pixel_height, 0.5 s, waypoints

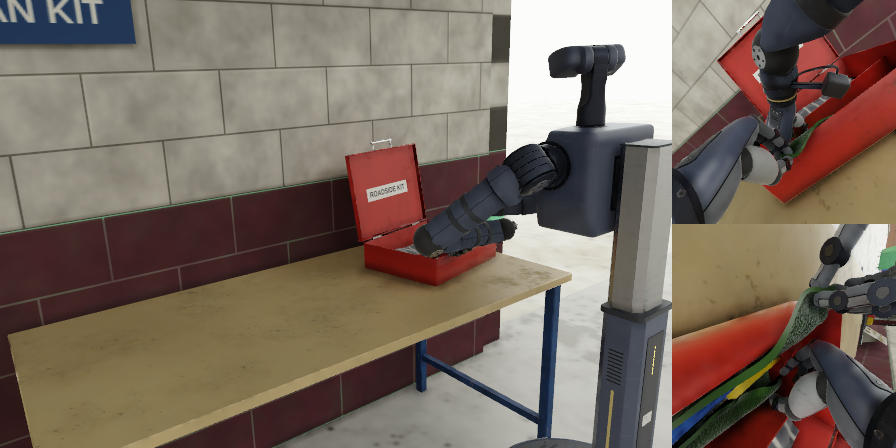R 311 651 1892, -40 77 50, -45 31 -84, 18, tips 15 24 125, 16 70 126, 6 43 74, -10 40 66, -22 39 60. L 395 591 1786, -31 88 37, 57 48 -67, 0, tips 16 -45 122, 20 -58 125, 4 -56 124, -13 -53 122, -28 -54 109. Base. Camera 697, -1 25 97, 100 4 0

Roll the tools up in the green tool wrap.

R427261037500496499501t500499500i500500500m500500500r500500500l500500500 L457252105500500500500t501491496i500509497m500502499r500499500l500499500 B500500500
